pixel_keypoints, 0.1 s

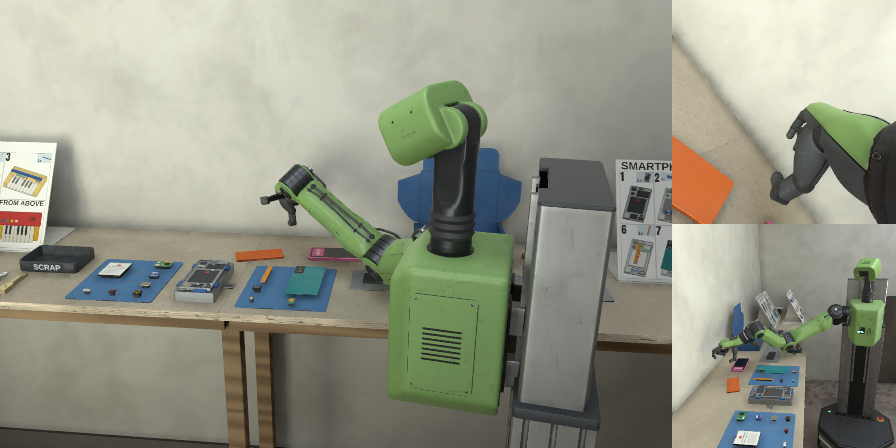R -130 -25 1797, 4 71 70, -29 -66 69, 38, tips 15 10 114, 15 83 115, 6 44 75, -10 40 66. Base. Camera 675, 0 -94 -34

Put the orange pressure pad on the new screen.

R442432503445496495443481495t500500499m500500500r500500501 B500500500
